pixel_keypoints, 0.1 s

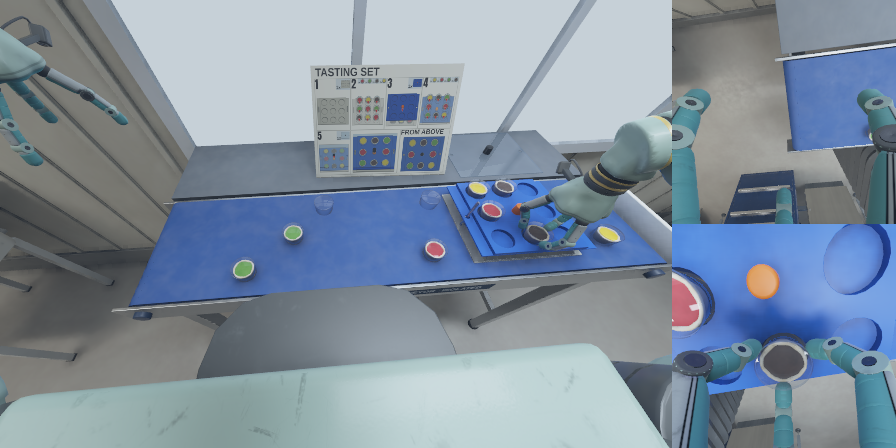R 476 17 523, 0 58 81, 79 49 -35, 49, tips 0 -32 146, 28 16 146, -29 16 146. L -495 -176 415, 0 58 81, 89 -38 27, 142, tips 0 82 147, 71 -41 147, -71 -41 147. Base. Camera 507, 0 -58 -81

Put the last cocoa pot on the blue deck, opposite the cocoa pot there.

R750455494685496498721520493t500497500i503502500m497502500 L153241500 B500500500
